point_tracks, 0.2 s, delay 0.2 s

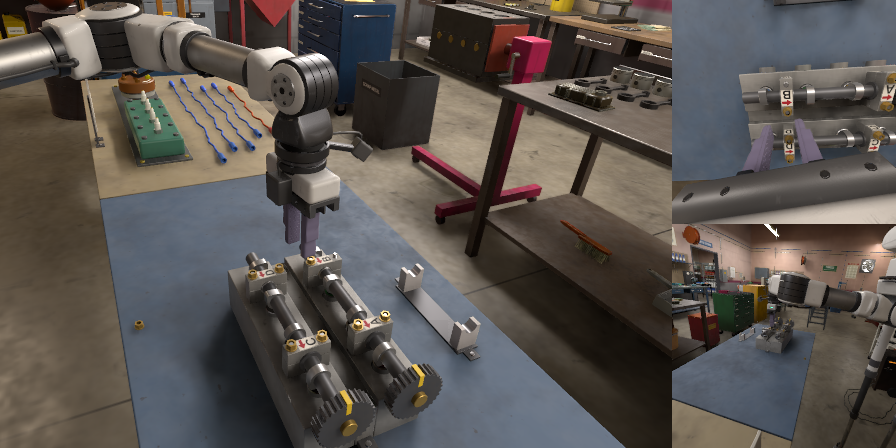R -51 25 682, -6 85 53, 59 46 -67, 31. Base. Camera 530, 6 -85 -52
0: (300.8, 163.7, 0.619)
1: (289.8, 232.0, 0.699)
2: (309.1, 249.2, 0.665)
base: (0.000, 0.000, 0.000)

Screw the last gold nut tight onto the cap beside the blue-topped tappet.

0: (256.1, 158.8, 0.608)
1: (242.4, 232.7, 0.678)
2: (274.2, 242.2, 0.663)
